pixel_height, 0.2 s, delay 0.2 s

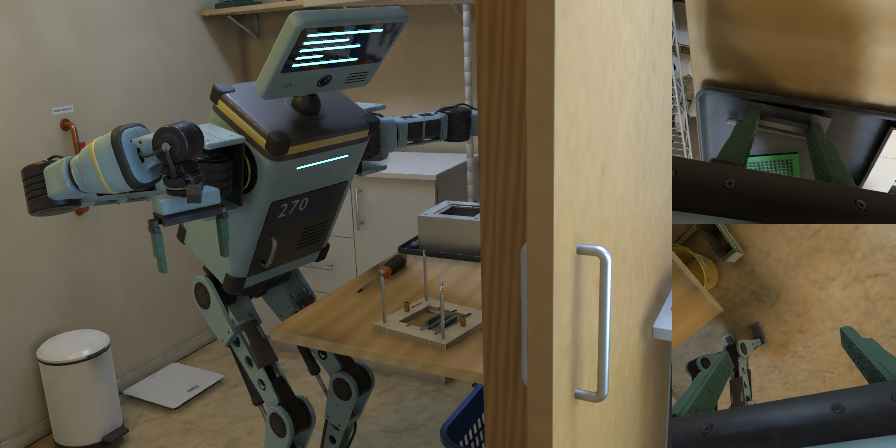R -283 370 1228, 0 100 0, -81 0 -59, 110. L 632 511 2081, 0 100 1, -60 0 -80, 49. Base. Camera 542, -2 26 97, 100 7 0

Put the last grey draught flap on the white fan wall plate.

R193257172 L552188065500525500490 B500500500
